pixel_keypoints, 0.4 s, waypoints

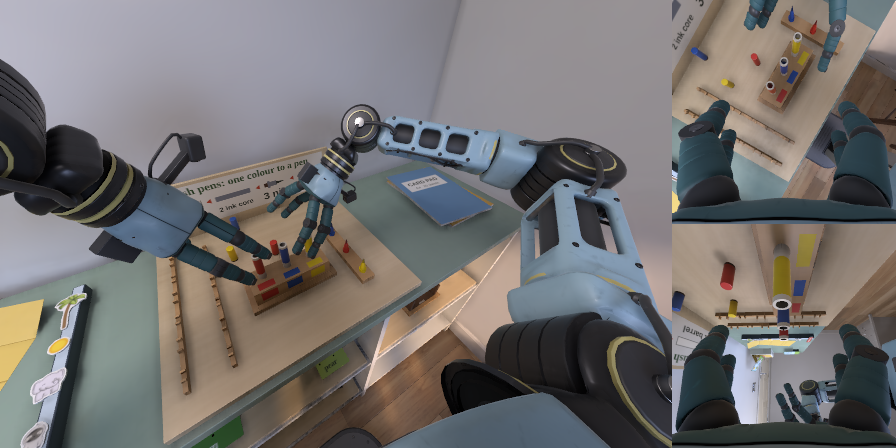R -86 8 447, -60 77 20, 52 57 -64, 112, tips 19 -66 131, 19 66 131, -19 66 131, -19 -66 131. L -161 32 320, 21 40 89, 87 33 -36, 112, tips 18 65 131, 19 -65 131, -19 -65 131, -19 65 131. Base. Camera 470, 0 -75 -67

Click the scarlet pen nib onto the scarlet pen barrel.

R506418502456469475484517584t500520500i500479500m500478501r500522500 L298471500i500500500m500500500 B500500500
